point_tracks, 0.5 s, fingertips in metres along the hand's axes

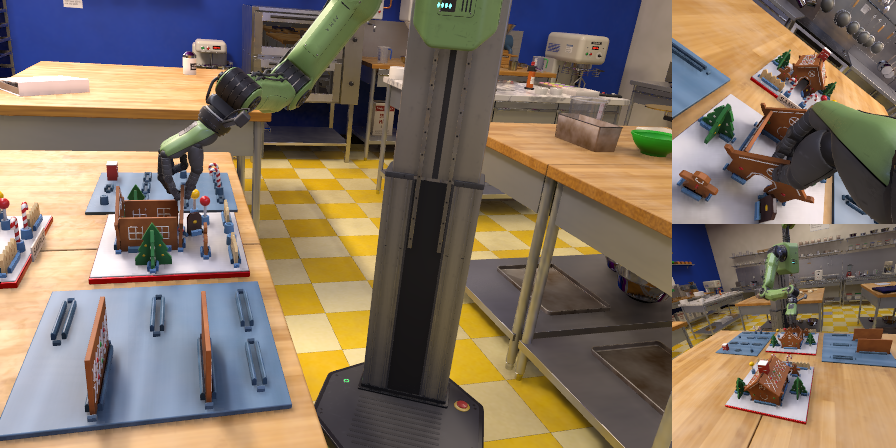R -296 -60 1075, -10 93 35, -96 1 -29, 1, tips 14 37 125, 23 53 125, 5 52 125, -10 43 56. Base. Camera 471, 8 -93 -36
0: (180.2, 129.3, 1.033)
1: (185.6, 191.5, 1.078)
2: (174.4, 191.4, 1.072)
3 thumb: (0.014, 0.037, 0.125)
4 index: (0.023, 0.053, 0.125)
5 middle: (0.005, 0.052, 0.125)
6 ring: (-0.010, 0.043, 0.056)
base: (0.000, 0.000, 0.000)

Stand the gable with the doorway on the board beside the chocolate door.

0: (178.7, 130.6, 1.035)
1: (184.2, 192.6, 1.080)
2: (173.4, 192.6, 1.074)
3 thumb: (0.017, 0.058, 0.117)
4 index: (0.022, 0.046, 0.122)
5 middle: (0.005, 0.040, 0.119)
